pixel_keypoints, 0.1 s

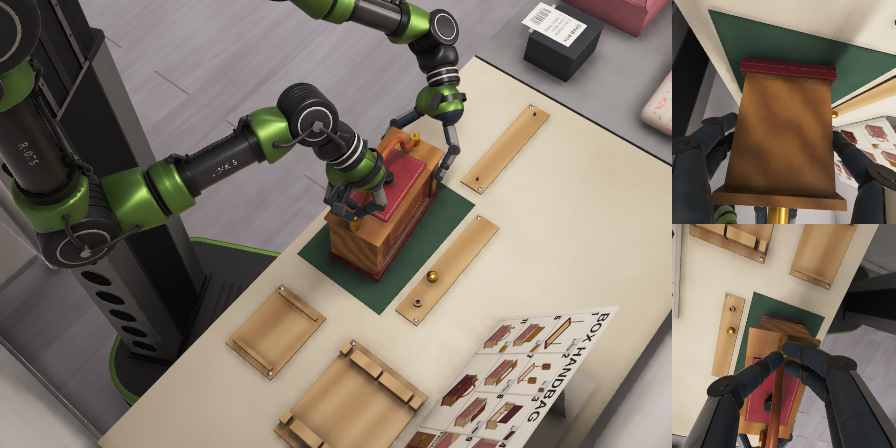R 32 -23 1233, 2 51 86, -96 -22 15, 0, tips 0 -9 145, 12 7 146, -12 6 146. L 146 -120 1415, -41 89 18, 84 45 -30, 95, tips 0 57 145, 12 -56 147, -12 -56 147. Base. Camera 2039, -4 -50 -86

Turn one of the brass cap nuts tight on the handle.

R519416502525476504513479501t500500500i500500500m500500500 L604316500599420502553386498t500492500i500507500m500507500 B500500500
